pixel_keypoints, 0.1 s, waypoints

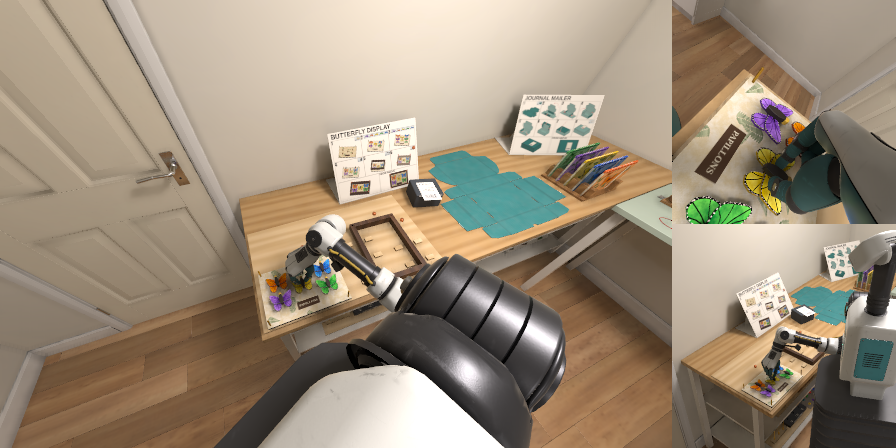R -110 181 753, -2 66 75, -92 28 -27, 3, tips 15 34 124, 16 59 126, 6 45 63, -10 43 56, -22 42 51. Base. Head -46 49. Camera 739, 0 -66 -75

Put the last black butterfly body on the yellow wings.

R462551501471579501461585498t500491500i499510499m500500502r500499502l500499501 B500500500 E502500
